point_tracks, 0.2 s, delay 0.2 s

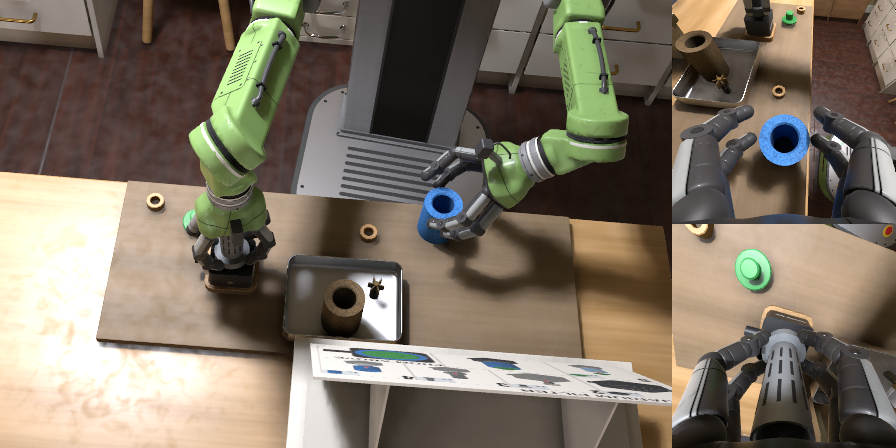R -148 37 1304, -8 52 85, 97 -17 19, 28, tips 19 -21 145, 18 22 145, -18 21 145, -18 -22 145. L 153 -32 1357, -79 35 50, -6 -86 51, 66, tips 19 40 147, 18 -42 146, -18 -41 147, -18 41 146. Camera 2021, 7 -52 -85
0: (229.5, 203.7, 1.202)
1: (214.7, 251.7, 1.299)
2: (247.6, 245.8, 1.309)
3: (0.019, -0.021, 0.145)
4: (0.018, 0.022, 0.145)
5: (-0.018, 0.021, 0.145)
6: (-0.018, -0.022, 0.145)
10: (509.2, 170.6, 1.297)
11: (434.5, 177.4, 1.379)
12: (441.2, 226.2, 1.335)
13: (0.019, 0.040, 0.147)
14: (0.018, -0.042, 0.146)
15: (-0.018, -0.041, 0.147)
16: (-0.018, 0.041, 0.146)

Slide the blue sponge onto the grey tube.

0: (229.1, 204.3, 1.202)
1: (222.6, 242.6, 1.309)
2: (239.6, 255.6, 1.300)
3: (0.017, 0.010, 0.129)
4: (0.026, -0.023, 0.116)
5: (-0.009, -0.021, 0.121)
6: (-0.009, 0.022, 0.119)
10: (509.2, 170.5, 1.296)
11: (435.7, 187.2, 1.369)
12: (439.9, 216.3, 1.343)
13: (0.019, 0.021, 0.147)
14: (0.018, -0.023, 0.146)
15: (-0.018, -0.030, 0.147)
16: (-0.018, 0.030, 0.147)
